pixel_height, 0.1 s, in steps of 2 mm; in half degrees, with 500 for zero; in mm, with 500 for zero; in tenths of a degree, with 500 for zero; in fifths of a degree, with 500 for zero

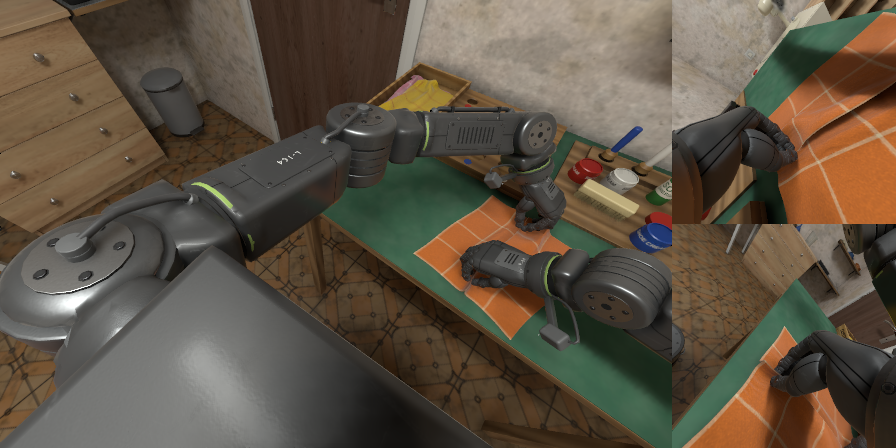R 250 467 182, 3 99 11, -72 -6 69, 2, tips 15 32 105, 17 45 105, 3 48 105, -10 53 102, -23 54 92. L 388 467 298, 9 100 2, -72 5 69, 1, tips 16 -34 104, 17 -45 105, 4 -50 105, -11 -53 102, -23 -54 92. Base. Head 34 57. Camera 1280, 0 84 54, 100 0 0

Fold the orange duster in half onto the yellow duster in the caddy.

R471277406500500500499t501501500i500499500m500500500r500500500l500500500 L524223408501500502499t500499500i500499500m500500500r500500500l500500500 B500500500
